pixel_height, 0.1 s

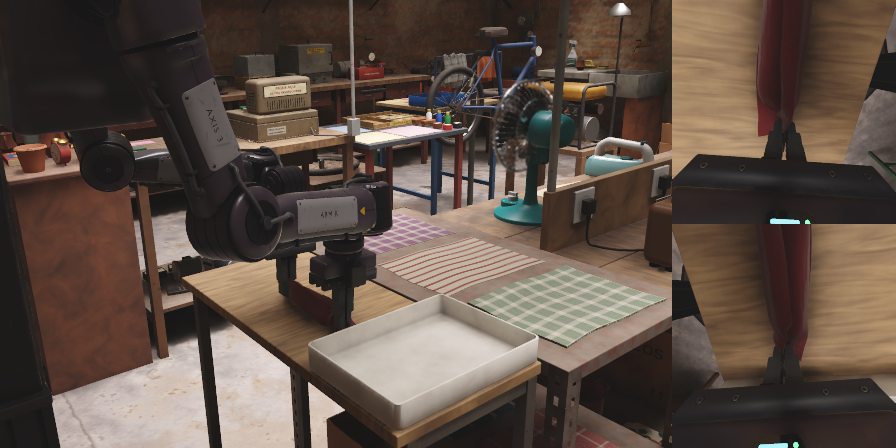R -5 498 1005, -4 100 -3, 81 6 58, 3. L -115 499 1157, -4 100 -4, -81 -5 -59, 5. Base. Camera 526, -1 30 95, 100 3 0

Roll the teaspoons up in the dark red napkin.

R343319028493499510497 L287287026493500510502 B500500500
